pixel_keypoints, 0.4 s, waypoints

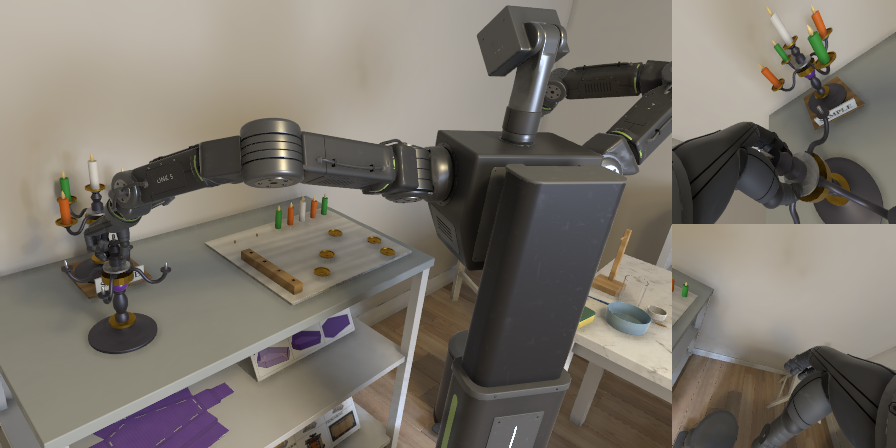R 525 -242 1498, -8 91 42, -24 -42 87, 81, tips 13 -10 103, 18 89 104, 3 90 105, -11 90 102, -24 88 86. L -448 68 1040, -8 91 40, 89 24 -38, 29, tips 13 -18 105, 20 -60 105, 5 -60 105, -8 -34 56, -18 -33 50. Base. Camera 1543, 9 -91 -42

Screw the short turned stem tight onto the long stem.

R688312501688382501670367501 L275466503292546522269549489t500500500i499500500r500500499l500500500 B500500500
